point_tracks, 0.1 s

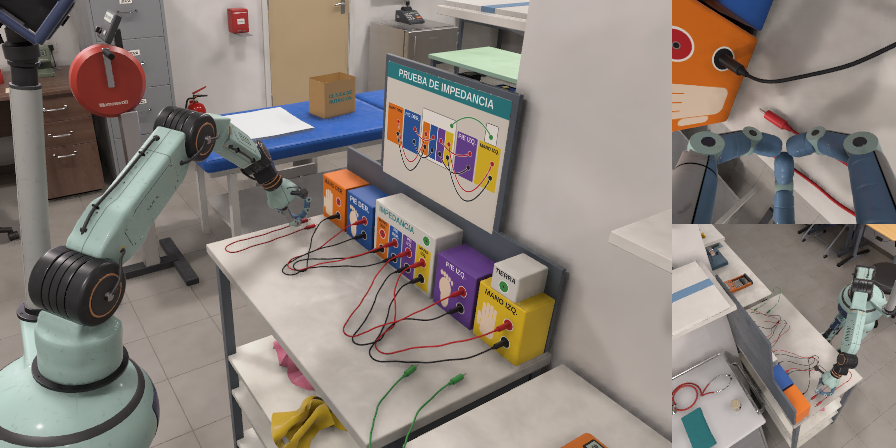R -104 -13 1695, 45 65 61, -76 64 -11, 6, tips 0 -11 132, 9 6 132, -10 6 132. Camera 1677, 1 -88 -47
0: (278.4, 190.4, 1.622)
1: (303.0, 215.6, 1.697)
2: (296.1, 221.3, 1.694)
3: (0.000, -0.011, 0.132)
4: (0.009, 0.006, 0.132)
5: (-0.010, 0.006, 0.132)

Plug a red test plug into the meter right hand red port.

0: (278.6, 190.3, 1.622)
1: (303.1, 215.5, 1.697)
2: (296.1, 221.3, 1.694)
3: (0.000, -0.010, 0.133)
4: (0.009, 0.005, 0.132)
5: (-0.010, 0.005, 0.132)
